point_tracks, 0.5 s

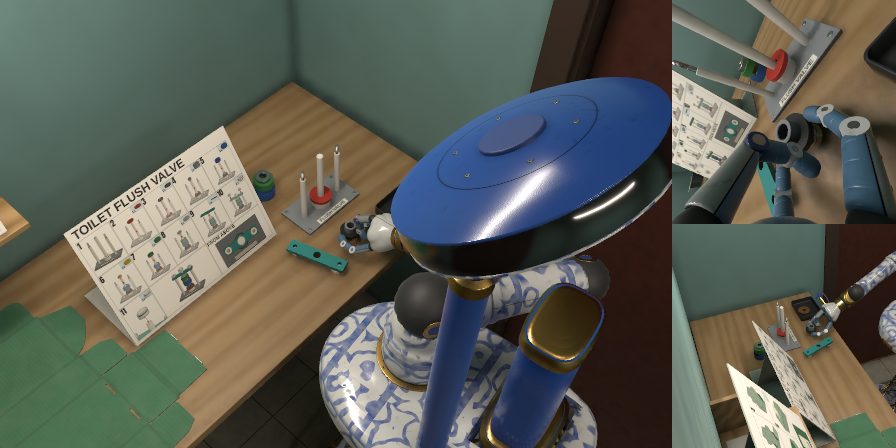R 32 3 1827, -72 -16 67, 33 77 55, 47, tips 0 28 102, 28 17 147, -30 16 148. Base. Camera 1472, 0 -63 -78
0: (387.5, 232.9, 1.746)
1: (343.7, 213.1, 1.808)
2: (353.0, 235.0, 1.845)
3: (0.000, 0.028, 0.102)
4: (0.028, 0.017, 0.147)
5: (-0.030, 0.016, 0.148)
base: (0.000, 0.000, 0.000)

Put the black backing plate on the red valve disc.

0: (383.2, 205.5, 1.698)
1: (340.3, 187.9, 1.766)
2: (347.6, 205.8, 1.794)
3: (0.000, 0.029, 0.102)
4: (0.015, 0.015, 0.144)
5: (-0.016, 0.015, 0.144)
